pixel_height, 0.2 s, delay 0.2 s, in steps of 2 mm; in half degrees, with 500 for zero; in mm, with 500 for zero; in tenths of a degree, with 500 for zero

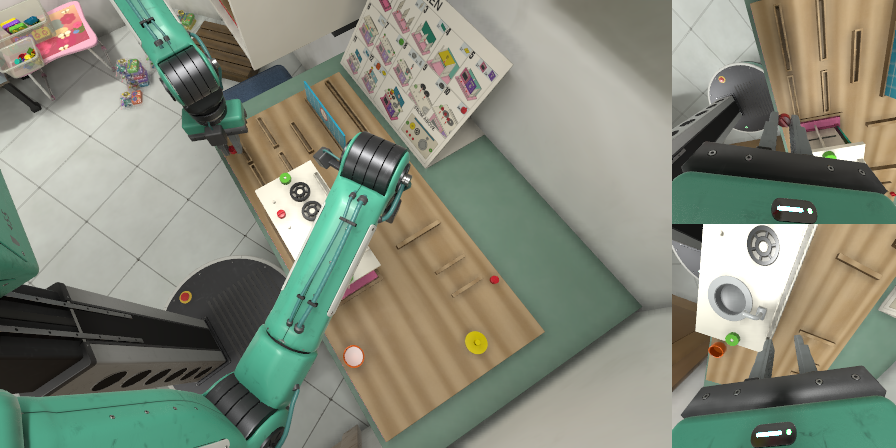R 27 618 235, 0 100 0, 45 0 89, 30. L -261 649 424, 0 100 0, 99 0 15, 17. Base. Camera 1620, -5 93 35, 100 6 0

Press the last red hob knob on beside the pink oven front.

R434236501500499500503 L252172485500429500484 B500500500
